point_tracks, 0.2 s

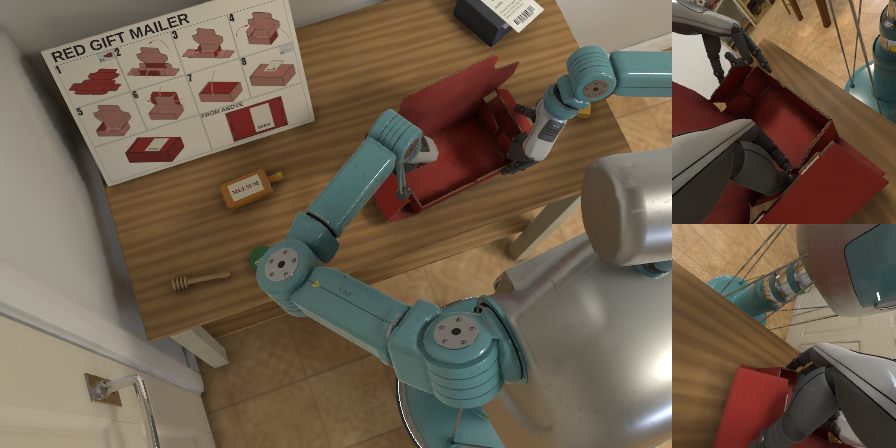R 329 -157 1389, -37 -10 92, -22 97 1, 73, tips 15 -12 123, 17 107 123, 6 44 74. L 123 -102 1409, -34 29 89, -85 32 -43, 0, tips 14 -37 125, 17 -49 123, 7 -45 62. Base. Camera 2139, 1 -29 -96
0: (552.8, 138.4, 1.278)
1: (517.0, 114.7, 1.388)
2: (505.8, 163.2, 1.389)
3: (0.015, -0.012, 0.123)
4: (0.017, 0.107, 0.123)
5: (0.006, 0.044, 0.074)
10: (428.4, 144.5, 1.301)
11: (395.4, 170.6, 1.404)
12: (404.0, 167.6, 1.413)
13: (0.014, -0.037, 0.125)
14: (0.017, -0.049, 0.123)
15: (0.007, -0.045, 0.062)
base: (0.000, 0.000, 0.000)

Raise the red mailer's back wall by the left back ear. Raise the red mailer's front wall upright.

0: (543.1, 138.6, 1.283)
1: (506.5, 118.4, 1.395)
2: (493.5, 164.8, 1.388)
4: (0.014, 0.103, 0.125)
10: (427.3, 149.2, 1.314)
11: (394.5, 175.7, 1.416)
12: (403.2, 172.8, 1.425)
13: (0.019, -0.072, 0.109)
14: (0.022, -0.027, 0.111)
